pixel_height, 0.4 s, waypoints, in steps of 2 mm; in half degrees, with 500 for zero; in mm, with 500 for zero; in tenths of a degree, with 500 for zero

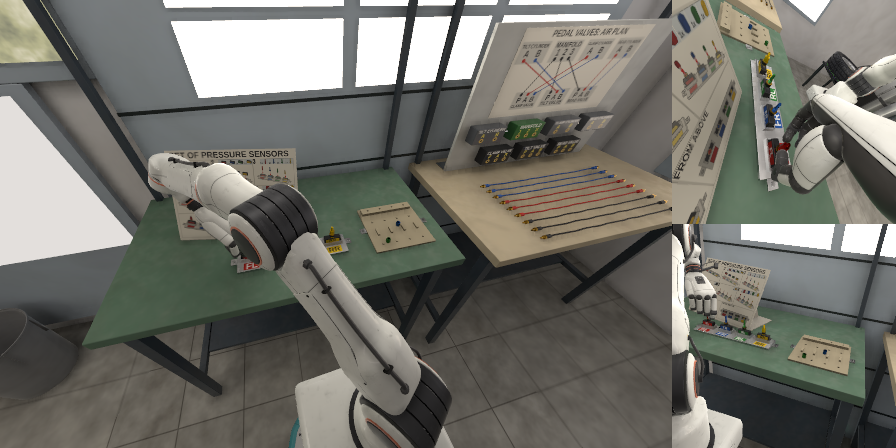R -272 577 479, -2 100 0, 95 1 -32, 7, tips 24 46 154, 25 87 156, 9 61 98, -14 59 84, -31 57 77. Base. Camera 1492, 0 70 72, 100 0 0

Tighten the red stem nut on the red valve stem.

R248248458502401499501t500500500i500500500m500500506r500499508l501499506 B500500500
